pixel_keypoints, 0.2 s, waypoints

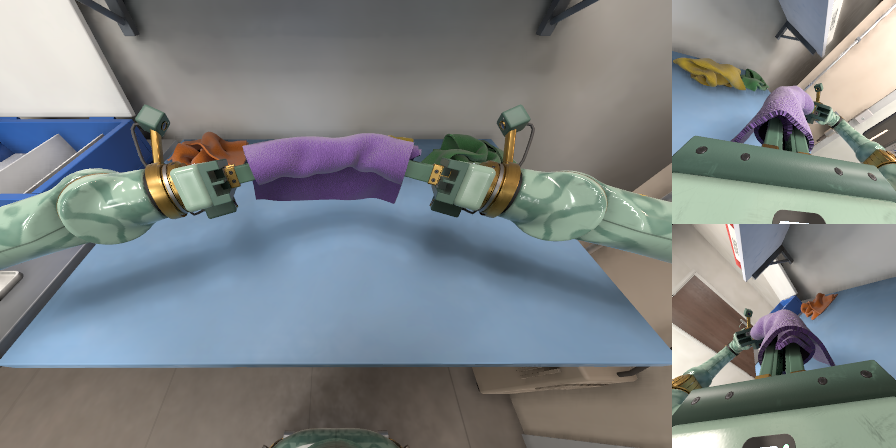R 71 -87 318, -92 -31 25, 34 -29 90, 6. L -75 -85 316, 92 -31 26, 34 28 -90, 6. Base. Head 0 50. Camera 1164, 0 -64 -77

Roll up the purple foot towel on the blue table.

R639439495546411495551402496 L355443495447412509445405488
